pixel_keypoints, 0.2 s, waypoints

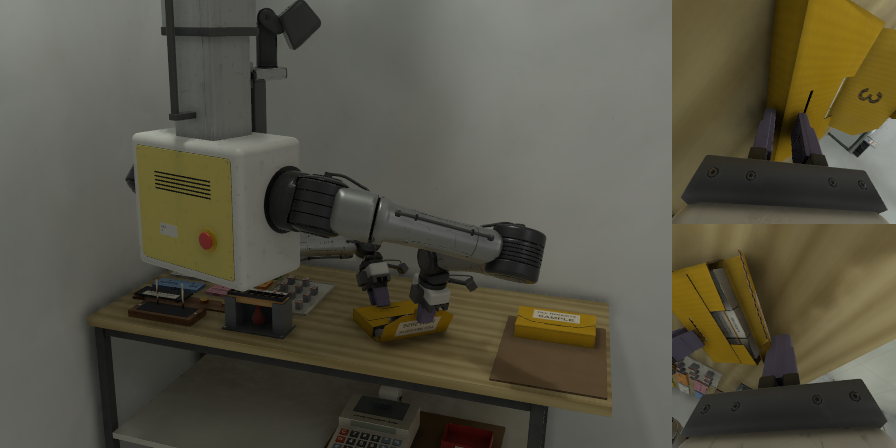R 218 227 1721, -10 86 50, 36 50 -79, 0. L 122 217 1920, 21 93 -29, 29 -34 -89, 23. Base. Camera 772, 1 -96 -27

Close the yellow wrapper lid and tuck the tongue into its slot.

R590559512581617510584624510 L534558499545618501541622498 B500500500
